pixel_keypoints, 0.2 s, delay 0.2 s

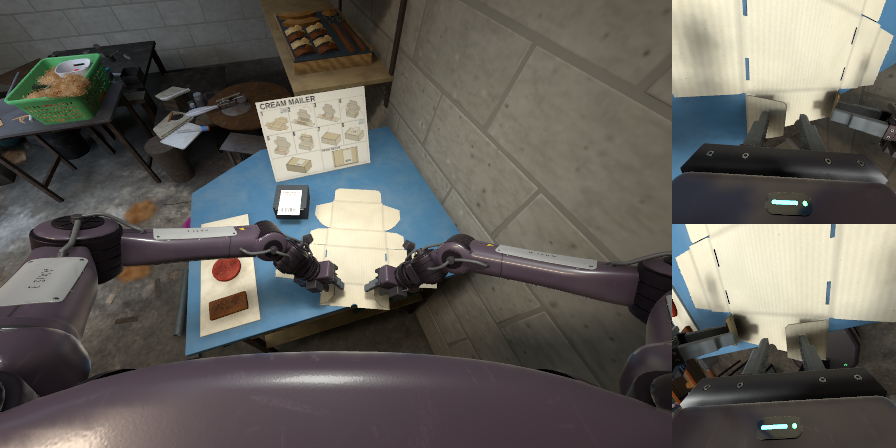R 116 193 729, -48 46 75, 87 32 37, 42. L -8 185 734, 49 52 70, 87 -22 -44, 42. Base. Head 0 56. Camera 764, 0 -56 -83

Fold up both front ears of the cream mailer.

R557581522525597528541602519 L482573519510594524491596519 B500500500 E499500
